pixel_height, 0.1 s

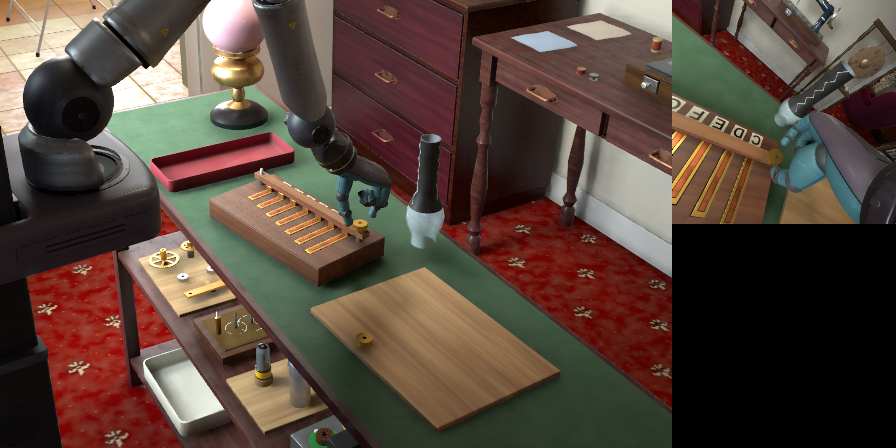R 59 843 1458, 0 100 0, 84 0 55, 21, tips 14 21 124, 15 72 125, 6 43 71, -10 41 62, -22 40 56. Base. Camera 940, 1 51 86, 100 -2 0

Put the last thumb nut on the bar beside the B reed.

R360215108500478500498t501501500i500500500m500501502r500499502l501499502 B500500500
